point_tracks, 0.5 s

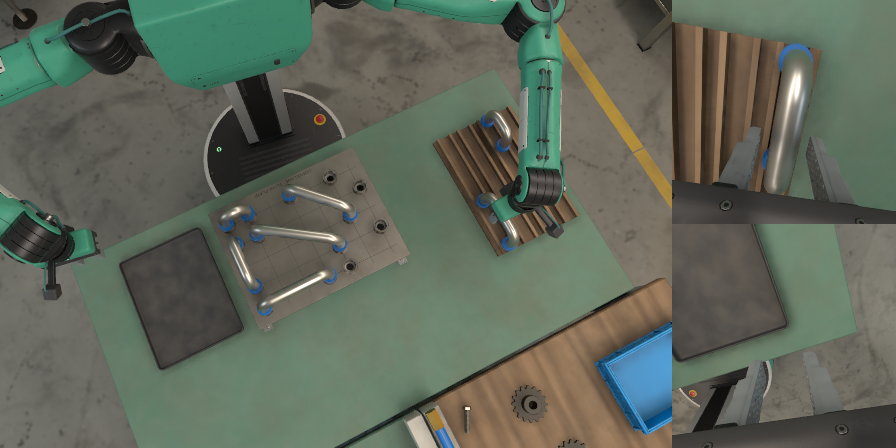R -534 71 1061, 0 23 97, -95 29 -7, 35. L 397 -24 1163, 0 23 97, -90 43 -10, 42. Base. Camera 2081, -1 -24 -97
0: (58.0, 245.9, 0.945)
1: (101.1, 252.2, 1.063)
2: (75.9, 259.7, 1.060)
10: (521.0, 198.6, 1.047)
11: (491.0, 218.4, 1.160)
12: (513.7, 207.3, 1.166)
base: (0.000, 0.000, 0.000)

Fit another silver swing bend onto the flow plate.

0: (57.9, 245.7, 0.945)
1: (101.1, 252.0, 1.063)
2: (75.9, 259.5, 1.060)
10: (520.1, 202.1, 1.057)
11: (490.6, 221.6, 1.170)
12: (513.2, 210.5, 1.176)
